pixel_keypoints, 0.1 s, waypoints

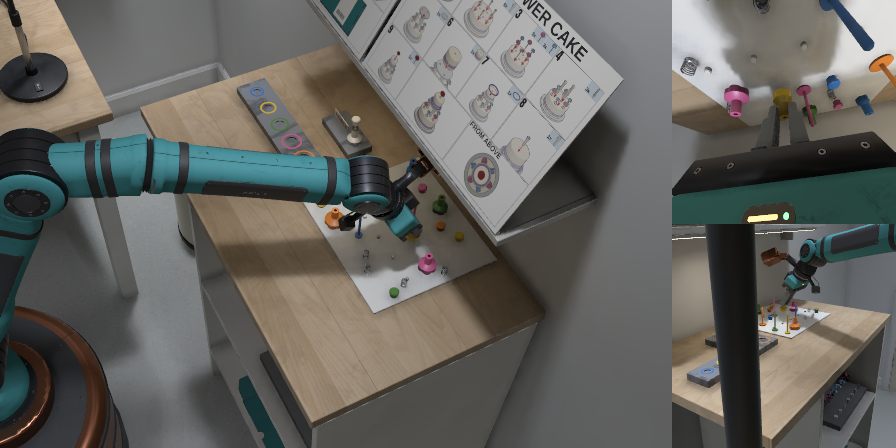R 148 4 1717, 44 32 84, -47 -71 52, 14. Camera 1415, 4 -61 -79

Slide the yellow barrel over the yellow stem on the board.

R512433498540473501534462496
